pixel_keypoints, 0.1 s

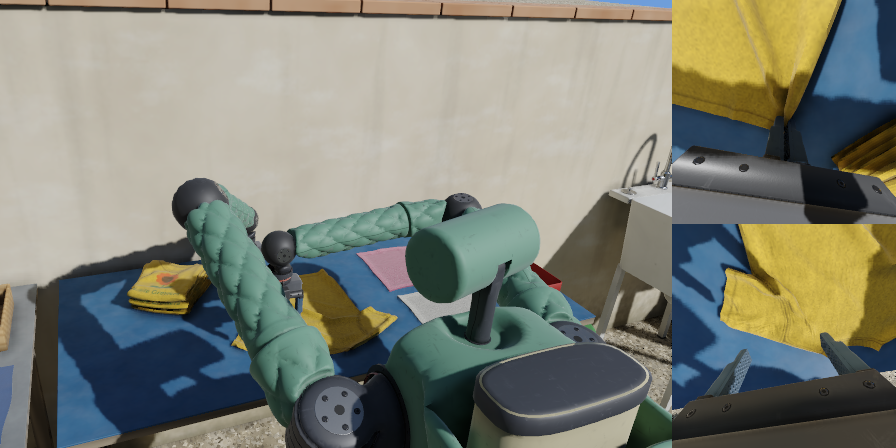R -151 249 1473, -5 91 41, 92 -11 37, 96. L -288 176 1781, -6 91 41, -92 11 -37, 3. Base. Camera 1736, 5 -91 -41

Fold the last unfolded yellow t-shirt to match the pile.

R441581500419647501461635501 L408531500405583501411581499 B500500500
